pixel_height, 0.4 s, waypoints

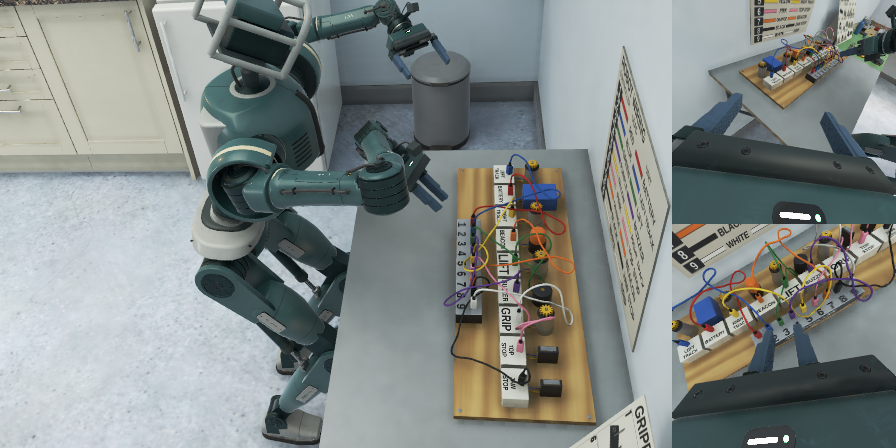R 106 1127 1281, 66 67 -34, -46 0 -89, 27. L 123 1068 1753, 43 39 -81, -88 -1 -47, 110. Base. Camera 1293, -7 67 74, 99 11 0

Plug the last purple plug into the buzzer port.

done
